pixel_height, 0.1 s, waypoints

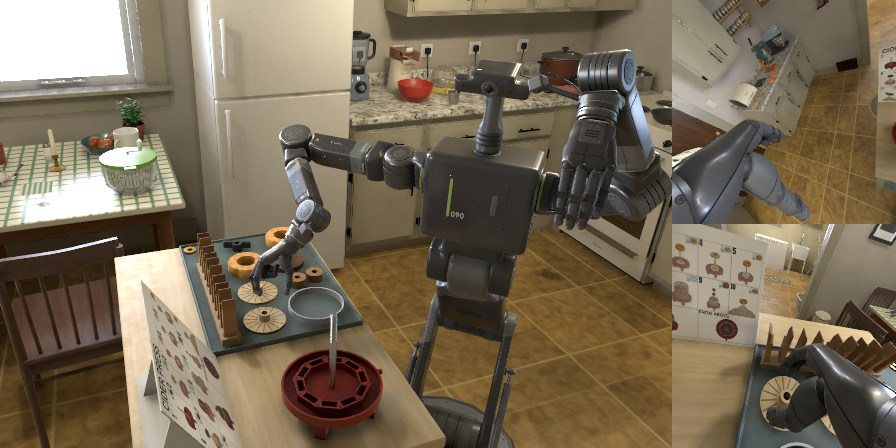R -143 872 1292, 1 92 -38, -100 0 -3, 54, tips 15 12 124, 24 81 126, 6 82 125, -10 40 67, -21 39 60. L 388 408 872, 0 100 0, 40 0 92, 96, tips 15 12 123, 21 -106 124, 4 -106 125, -13 -107 122, -28 -104 102. Base. Camera 999, 1 46 89, 100 -3 0

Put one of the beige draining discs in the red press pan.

R263302068492521500501t500500500i500500500m500500500r500500500l501500500 L566204590500500500500 B500500500
